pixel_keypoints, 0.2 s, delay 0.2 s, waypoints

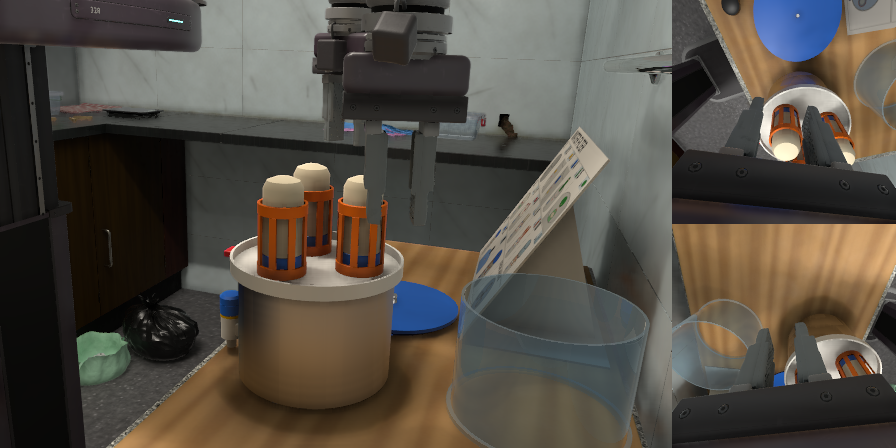R 50 -14 489, -3 97 26, -100 -3 0, 26. L 16 -117 756, -4 96 27, 69 22 -69, 43. Base. Camera 375, 4 -96 -27

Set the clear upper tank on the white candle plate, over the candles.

R607295588621497585571495581 L533240560544380561514372555 B500500500
